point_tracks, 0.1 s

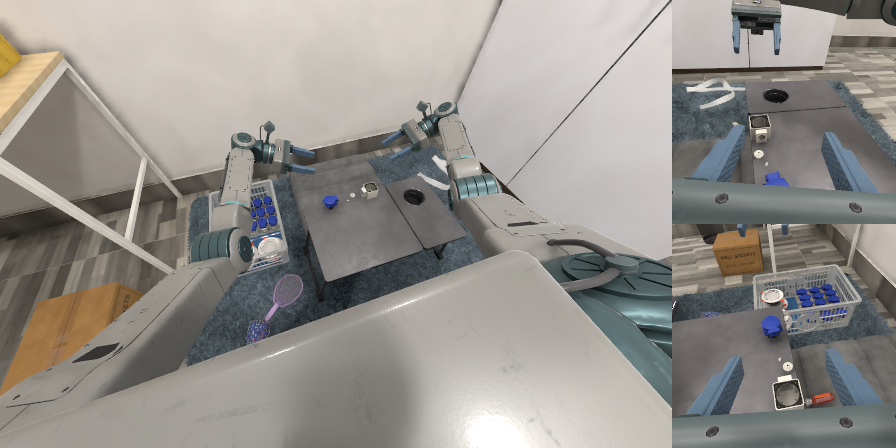R 195 -268 814, -84 44 31, -22 -81 55, 76. L -84 -205 747, 94 13 32, 8 83 -56, 71. Camera 1034, -1 -56 -83
0: (420.3, 130.4, 0.777)
1: (393.4, 157.8, 0.787)
2: (384.1, 141.1, 0.840)
10: (272.8, 153.3, 0.708)
11: (310.1, 171.0, 0.722)
12: (309.6, 152.6, 0.773)

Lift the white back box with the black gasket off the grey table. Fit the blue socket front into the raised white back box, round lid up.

0: (417.9, 137.7, 0.800)
1: (391.8, 164.1, 0.811)
2: (382.8, 147.6, 0.863)
10: (274.8, 160.7, 0.733)
11: (310.8, 177.6, 0.746)
12: (310.3, 159.4, 0.797)
